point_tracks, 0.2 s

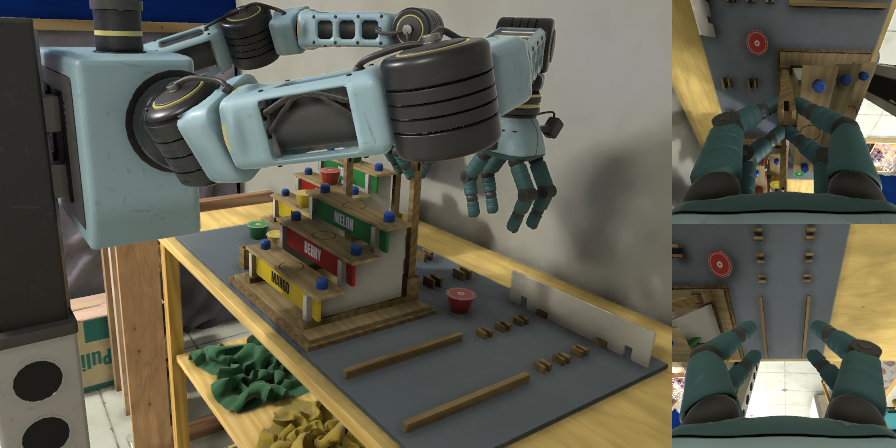R 228 -15 822, -3 95 32, 54 28 -80, 55, tips 19 -36 131, 19 35 131, -19 35 131, -19 -35 131. L 124 -93 1006, -2 95 31, -84 16 -53, 9, tips 18 15 130, 19 -10 130, -19 -4 130, -19 6 130. Base. Camera 477, 3 -95 -31
0: (512.7, 124.2, 0.784)
1: (481.9, 204.9, 0.852)
2: (523.4, 219.5, 0.793)
3: (0.019, -0.036, 0.131)
4: (0.019, 0.035, 0.131)
5: (-0.019, 0.035, 0.131)
6: (-0.019, -0.035, 0.131)
10: (413.2, 94.6, 0.969)
11: (402.3, 168.4, 0.998)
12: (415.6, 166.6, 1.014)
13: (0.018, 0.015, 0.130)
14: (0.019, -0.010, 0.130)
15: (-0.019, -0.004, 0.130)
16: (-0.019, 0.006, 0.130)
base: (0.000, 0.000, 0.000)

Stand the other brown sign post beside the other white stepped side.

0: (513.0, 124.2, 0.785)
1: (481.9, 204.8, 0.853)
2: (523.9, 219.6, 0.792)
4: (0.019, 0.036, 0.131)
5: (-0.019, 0.036, 0.131)
6: (-0.019, -0.036, 0.131)
10: (413.5, 101.3, 0.972)
11: (404.3, 174.3, 1.004)
12: (413.4, 173.0, 1.015)
13: (0.018, 0.000, 0.124)
14: (0.019, 0.013, 0.118)
15: (-0.019, 0.019, 0.115)
16: (-0.019, -0.017, 0.116)
